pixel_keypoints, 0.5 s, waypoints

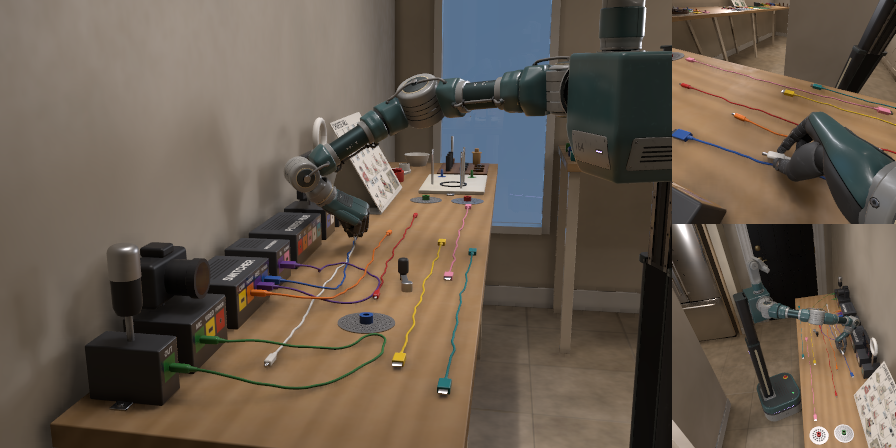R 48 20 1754, 11 72 69, 98 3 -18, 0, tips 15 35 125, 16 56 126, 7 44 65, -9 41 58, -21 40 52. Base. Camera 454, -2 -97 -23

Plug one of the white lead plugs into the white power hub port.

R515453495516508495521508496t501515495i502484494m500501498r499503498l500502498 B500501500
